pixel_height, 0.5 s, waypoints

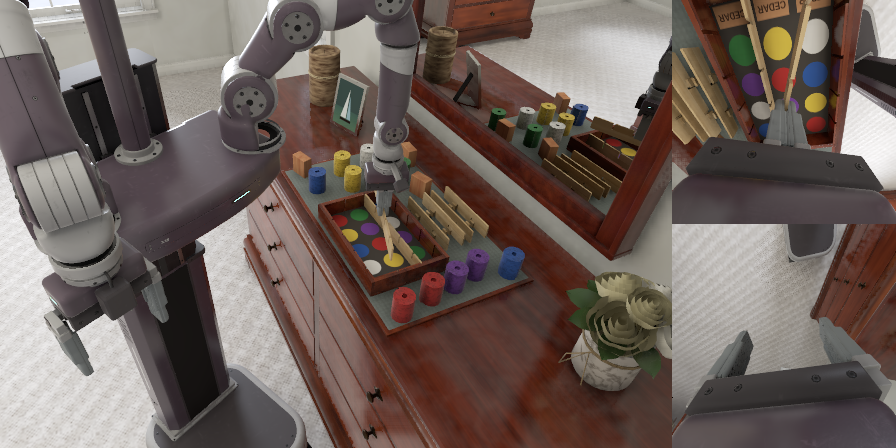R -257 516 380, 0 100 0, 65 0 76, 94. L 126 757 934, 0 100 0, -100 0 -8, 3. Base. Camera 877, 1 65 76, 100 -2 0

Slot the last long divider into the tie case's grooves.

R121334361500500500500 L369219094499460501497 B500500500
